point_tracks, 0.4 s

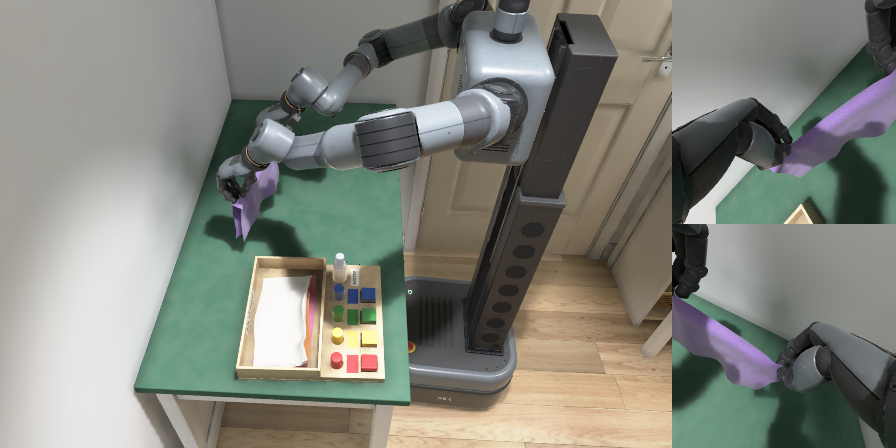R -169 -205 1391, 1 70 71, -96 -20 22, 0, tips 17 46 121, 25 58 124, 6 57 124, -13 53 121. L -228 -77 1269, 1 69 72, 95 21 -21, 0, tips 17 -46 120, 25 -59 124, 6 -58 123, -13 -55 121. Base. Camera 1051, 0 -69 -72
0: (267.0, 107.4, 1.306)
1: (275.2, 146.8, 1.389)
2: (268.2, 145.5, 1.394)
3: (0.017, 0.046, 0.121)
4: (0.025, 0.058, 0.124)
5: (0.006, 0.057, 0.124)
6: (-0.013, 0.053, 0.121)
10: (233.7, 152.3, 1.183)
11: (244.8, 192.2, 1.267)
12: (237.2, 190.5, 1.271)
13: (0.017, -0.046, 0.120)
14: (0.025, -0.059, 0.124)
15: (0.006, -0.058, 0.123)
16: (-0.013, -0.055, 0.121)
base: (0.000, 0.000, 0.000)

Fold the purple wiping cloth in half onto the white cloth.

0: (266.9, 107.7, 1.306)
1: (275.1, 147.1, 1.389)
2: (268.1, 145.8, 1.393)
3: (0.021, 0.070, 0.107)
4: (0.023, 0.040, 0.117)
5: (0.006, 0.047, 0.119)
10: (234.0, 152.4, 1.181)
11: (245.0, 192.2, 1.266)
12: (237.4, 190.6, 1.270)
13: (0.022, -0.069, 0.108)
14: (0.023, -0.041, 0.116)
15: (0.006, -0.049, 0.120)
16: (-0.013, -0.054, 0.121)
base: (0.000, 0.000, 0.234)
